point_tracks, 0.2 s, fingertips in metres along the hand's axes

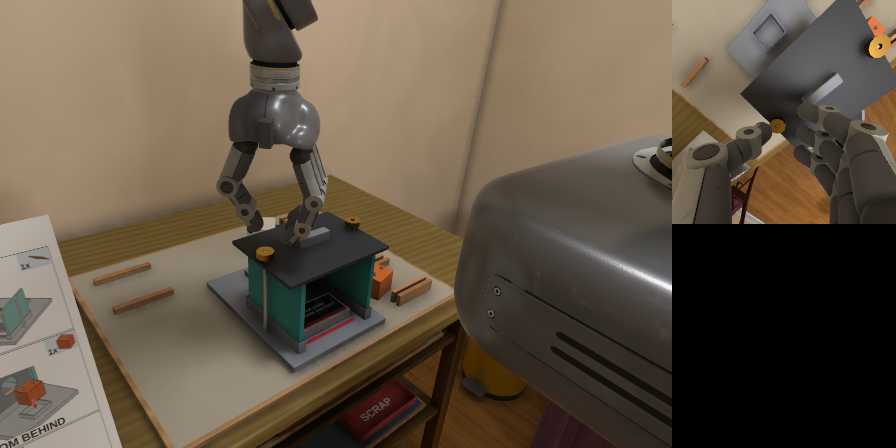R -85 -8 644, -7 89 46, 100 9 -2, 29, tips 0 -27 176, 30 25 178, 0 25 178, -30 24 178. Base. Camera 504, 7 -89 -45
0: (273.6, 132.3, 0.590)
1: (255.2, 216.0, 0.645)
2: (290.7, 219.0, 0.644)
3 thumb: (0.000, -0.027, 0.176)
4 index: (0.030, 0.025, 0.178)
5 middle: (0.000, 0.025, 0.178)
6 ring: (-0.030, 0.024, 0.178)
base: (0.000, 0.000, 0.000)

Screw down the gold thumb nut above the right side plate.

0: (282.9, 131.1, 0.598)
1: (263.9, 217.5, 0.643)
2: (297.4, 213.6, 0.661)
3 thumb: (0.000, -0.026, 0.176)
4 index: (0.030, 0.024, 0.178)
5 middle: (0.000, 0.024, 0.178)
